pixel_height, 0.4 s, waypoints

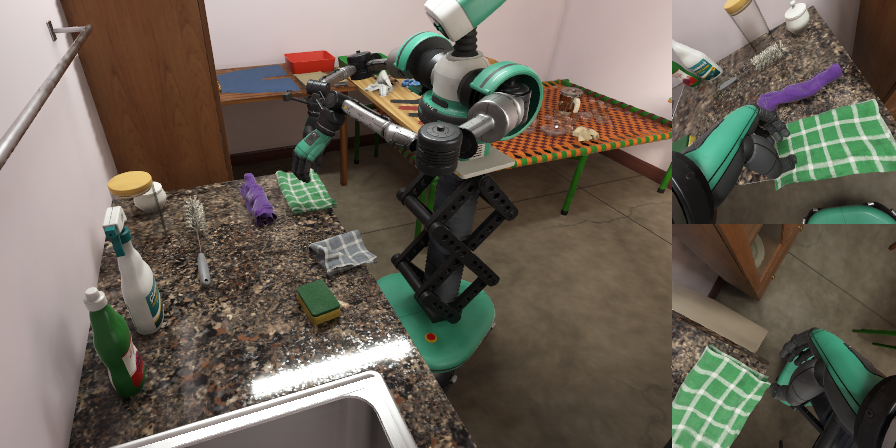R -93 647 1341, 4 73 -68, -25 67 70, 45, tips 15 17 124, 21 77 125, 4 77 125, -12 77 122, -28 79 109. L -84 589 1117, 3 98 20, 85 -13 51, 30, tips 15 -24 124, 21 -69 125, 4 -69 125, -13 -70 122, -28 -72 109. Base. Camera 826, -1 57 82, 100 1 0

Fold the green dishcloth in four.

R310155178499503503511t500494500i500505500m500506500r500506500l500506500 L305169236495524505501t500500500i500500500m500500500r500500500l501499500 B500500500
